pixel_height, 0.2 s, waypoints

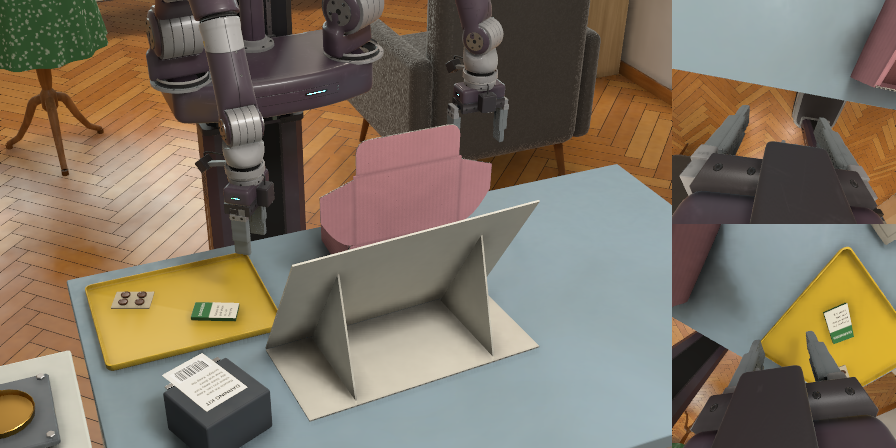R -173 943 1491, 0 100 0, -32 0 -95, 61. L 273 915 1817, 0 100 0, -94 0 -35, 94. Base. Camera 1044, -1 52 85, 100 2 0

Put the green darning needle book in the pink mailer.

R230255089500486501500 L475137129500500500500 B500500500
